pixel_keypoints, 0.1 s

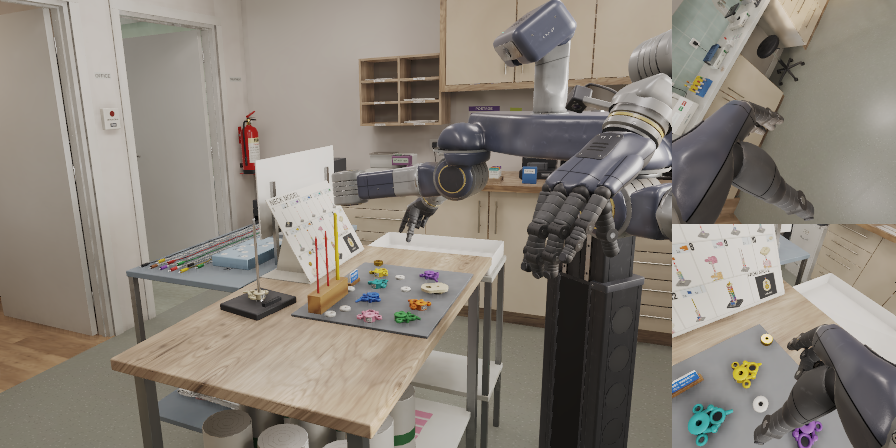R 214 30 1659, -37 91 18, -7 -22 97, 72, tips 15 -12 123, 16 105 124, 6 44 74, -10 40 66, -21 39 60. L 266 34 601, 4 97 23, 92 -12 38, 96, tips 15 12 123, 21 -106 124, 4 -106 125, -13 -107 122, -28 -104 102. Base. Camera 565, -4 -97 -23

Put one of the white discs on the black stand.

R584478504571536509566526499t500512501i500488501m500500501r500500500l500500500 L741384500 B500500500
